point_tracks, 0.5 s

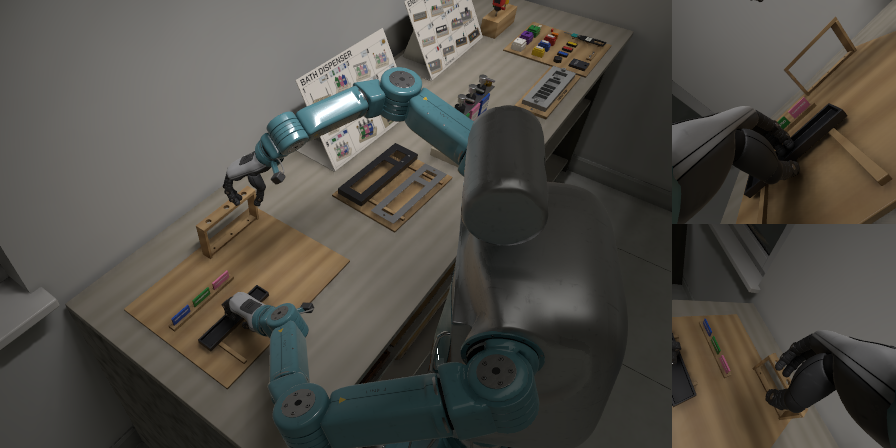R -206 -56 1306, 0 70 72, -98 -15 15, 31, tips 15 24 124, 24 69 125, 7 70 126. L -224 224 1326, -30 49 82, 74 66 -13, 18, tips 15 -30 125, 24 -64 126, 6 -63 125. Base. Camera 1139, 1 -70 -72
0: (240.1, 158.3, 1.220)
1: (256.7, 200.3, 1.302)
2: (235.8, 197.1, 1.309)
3: (0.015, 0.024, 0.124)
4: (0.024, 0.069, 0.125)
5: (0.007, 0.070, 0.126)
10: (248.4, 298.7, 1.228)
11: (245.4, 323.8, 1.324)
12: (233.8, 312.8, 1.329)
13: (0.015, -0.030, 0.125)
14: (0.024, -0.064, 0.126)
15: (0.006, -0.063, 0.125)
base: (0.000, 0.000, 0.000)

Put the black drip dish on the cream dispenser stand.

0: (240.1, 158.3, 1.220)
1: (254.9, 200.0, 1.303)
2: (237.6, 197.4, 1.309)
3: (0.015, 0.028, 0.124)
4: (0.024, 0.065, 0.125)
5: (0.007, 0.064, 0.126)
10: (248.4, 298.3, 1.229)
11: (243.8, 321.9, 1.325)
12: (235.5, 314.0, 1.329)
13: (0.015, -0.036, 0.125)
14: (0.024, -0.058, 0.126)
15: (0.006, -0.059, 0.125)
